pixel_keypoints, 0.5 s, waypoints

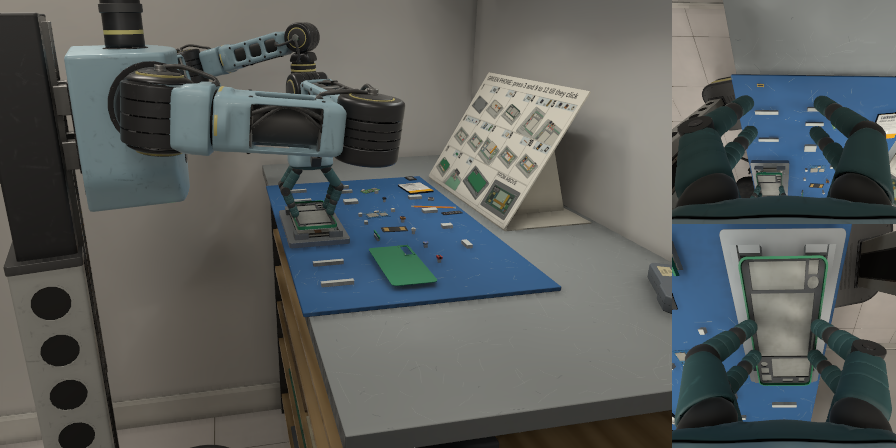R -48 -34 1135, 1 94 34, -98 8 -18, 52, tips 19 -34 131, 19 34 131, -19 34 131, -19 -34 131. L -73 -220 1413, 2 95 33, 98 -8 18, 58, tips 19 37 131, 19 -38 131, -19 -38 131, -19 37 131. Base. Camera 401, -1 -94 -33

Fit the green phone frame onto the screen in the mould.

R474390503490478501460481503t500512498i500482497m500482497r500519497 L467288500486362501452364500t500500500i500500500m500500500r500501500 B500500500
